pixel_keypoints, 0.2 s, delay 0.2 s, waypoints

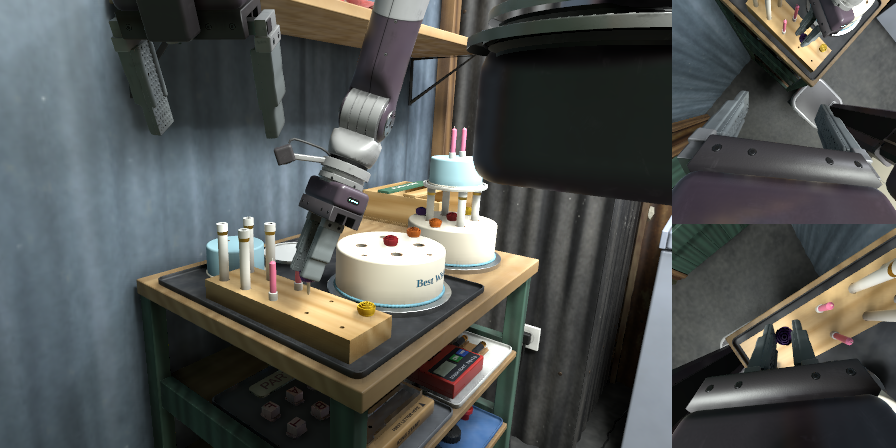R -40 60 634, -37 93 4, -47 -23 85, 24. L -105 -93 399, 5 77 63, 99 5 -13, 94. Base. Camera 323, 2 -97 -25

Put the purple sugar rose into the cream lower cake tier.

R551396546527516549513506541 L346123502444342502320337502 B500500500
